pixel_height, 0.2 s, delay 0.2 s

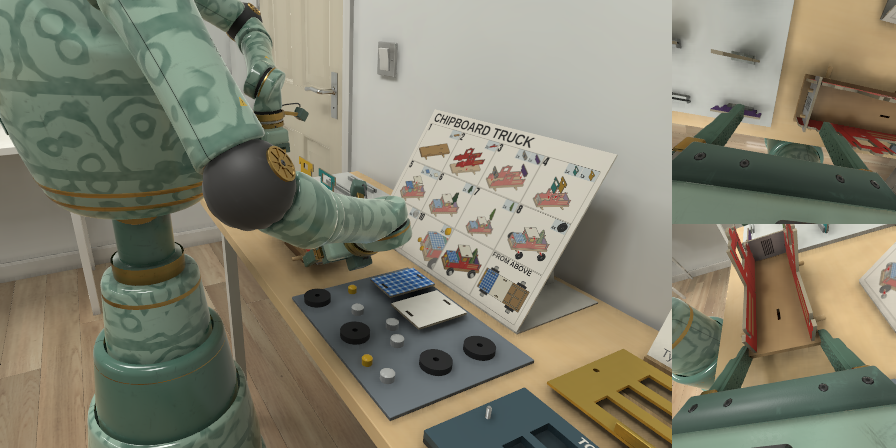R -4 412 825, -36 61 71, 89 0 45, 91. L -135 337 1044, 5 100 2, 43 -1 -90, 106. Base. Camera 450, 0 39 92, 100 0 0

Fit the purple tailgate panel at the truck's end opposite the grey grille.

R332254038500500500490 L268179110497431497500 B500500500
